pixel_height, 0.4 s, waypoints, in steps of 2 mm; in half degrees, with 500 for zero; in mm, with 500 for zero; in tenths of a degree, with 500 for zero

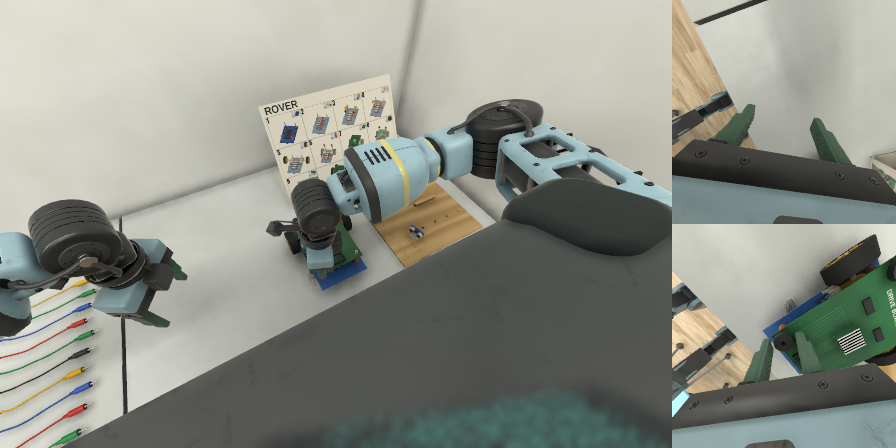R -34 526 268, 0 100 0, -11 0 99, 33. L -308 459 165, 0 100 1, 1 -1 100, 78. Base. Camera 1371, 0 81 59, 100 0 0

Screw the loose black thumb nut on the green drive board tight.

R321264422500572500467 L169297456 B500500500
